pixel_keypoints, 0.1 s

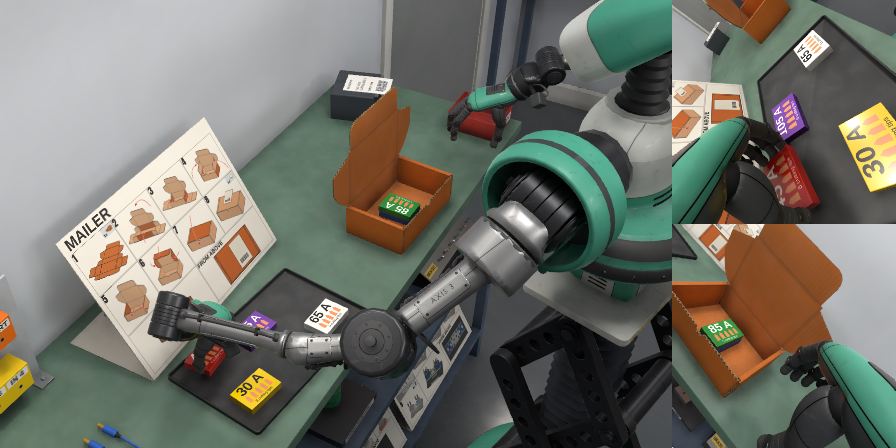R 297 -185 1783, -15 75 65, -98 -21 2, 71, tips 15 4 125, 21 90 126, 4 90 125, -13 90 122, -28 91 108. L -216 225 1458, -13 71 69, -47 57 -68, 69, tips 16 -6 125, 21 -90 125, 4 -90 125, -12 -84 122, -27 -85 109. Base. Camera 2043, -1 -76 -65

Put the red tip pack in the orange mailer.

R651300500656376500618364500t500500500i500500500m500500500r500500500l500500500 L392593496377681500401639493t500463493i500524498m501514498r500504500l500500500 B500500500
